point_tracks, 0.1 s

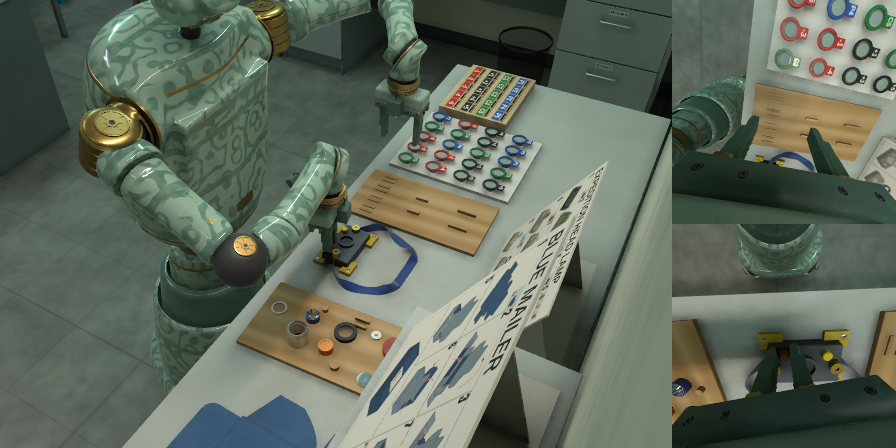R -14 39 1445, 2 73 68, 33 -65 69, 18. L 145 -202 1535, 1 73 68, 86 33 -38, 68. Base. Camera 1049, -2 -73 -68
0: (327.1, 198.4, 1.364)
1: (325.6, 247.0, 1.432)
2: (331.5, 235.2, 1.458)
10: (401.9, 88.1, 1.454)
11: (416.7, 139.6, 1.519)
12: (381.8, 128.7, 1.552)
base: (0.000, 0.000, 0.000)

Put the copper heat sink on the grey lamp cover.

0: (327.2, 196.4, 1.360)
1: (325.0, 246.6, 1.425)
2: (332.4, 232.0, 1.458)
10: (401.9, 88.2, 1.454)
11: (416.7, 139.7, 1.518)
12: (381.8, 128.7, 1.552)
